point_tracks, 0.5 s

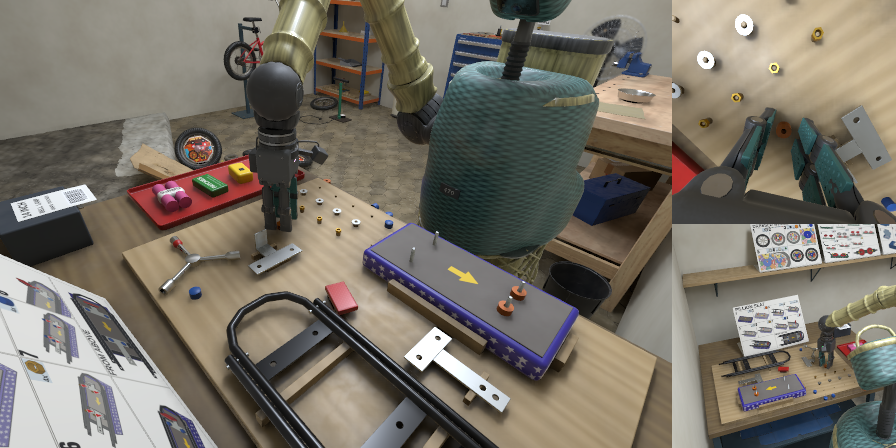R -106 -16 678, -5 83 56, -15 55 -82, 33. Camera 415, 5 -83 -56
0: (277.6, 156.9, 0.611)
1: (284.2, 207.6, 0.700)
2: (276.6, 222.1, 0.656)

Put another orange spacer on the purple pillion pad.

0: (278.3, 160.4, 0.614)
1: (283.5, 212.9, 0.695)
2: (278.7, 222.2, 0.667)
